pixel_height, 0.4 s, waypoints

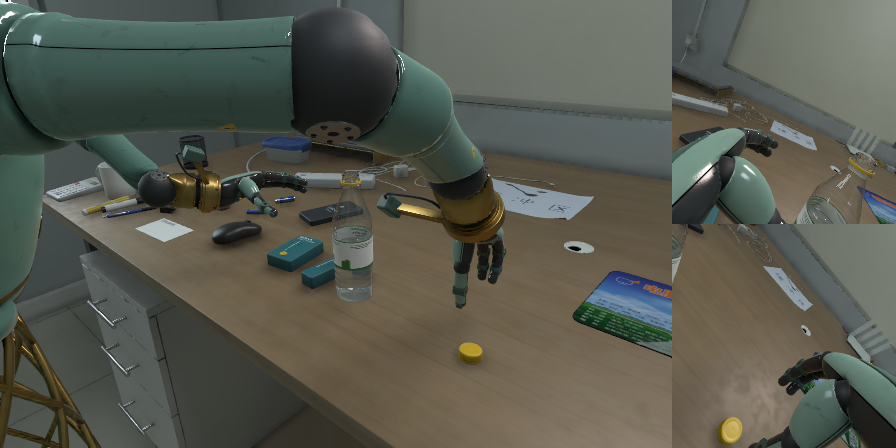R 161 309 504, 0 100 0, 65 1 76, 61, tips 13 3 105, 20 77 105, 5 76 105. L -83 254 698, 91 30 -29, -31 3 -95, 81, tips 13 21 97, 18 -100 98, 3 -101 99. Camera 421, -2 40 92, 100 4 0

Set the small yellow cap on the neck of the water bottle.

R474313068500500499499t500500500i500499501m500500500 L306215138492495486500t500500500i500500500m500500500
